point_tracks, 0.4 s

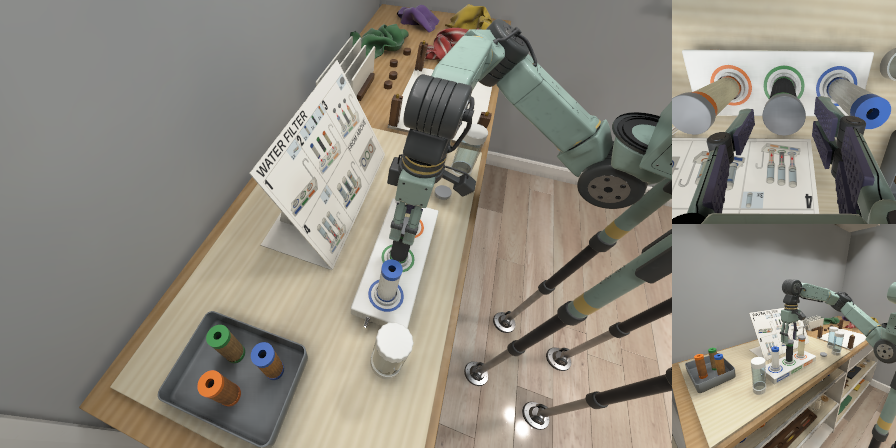R 136 -6 616, 2 59 81, -36 76 -54, 60. Base. Camera 685, -2 -59 -81
0: (417.8, 175.2, 0.519)
1: (411.0, 204.6, 0.637)
2: (400.8, 236.0, 0.594)
base: (0.000, 0.000, 0.000)

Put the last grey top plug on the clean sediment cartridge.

0: (447.9, 148.6, 0.511)
1: (435.3, 183.4, 0.629)
2: (426.8, 213.6, 0.586)
